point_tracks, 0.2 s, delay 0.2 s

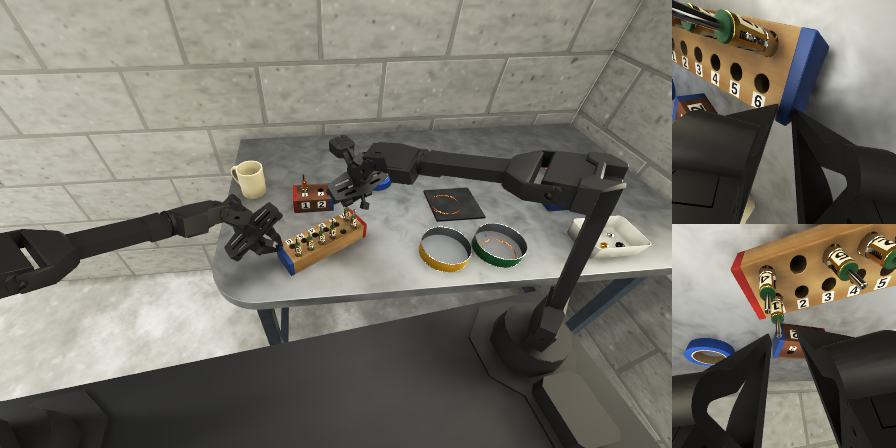R 30 -60 797, -24 36 90, -83 42 -38, 24. L -150 55 784, 41 39 82, -70 71 2, 15. Camera 658, 0 -70 -72
0: (361.2, 176.7, 0.689)
1: (353.5, 196.3, 0.805)
2: (339.4, 203.0, 0.788)
10: (244.6, 226.6, 0.686)
11: (270.7, 249.6, 0.785)
12: (280.4, 239.8, 0.784)

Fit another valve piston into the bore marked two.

0: (342.2, 184.2, 0.648)
1: (338.5, 206.5, 0.763)
2: (323.3, 213.7, 0.746)
10: (244.6, 226.6, 0.686)
11: (270.9, 249.5, 0.785)
12: (280.4, 239.9, 0.784)
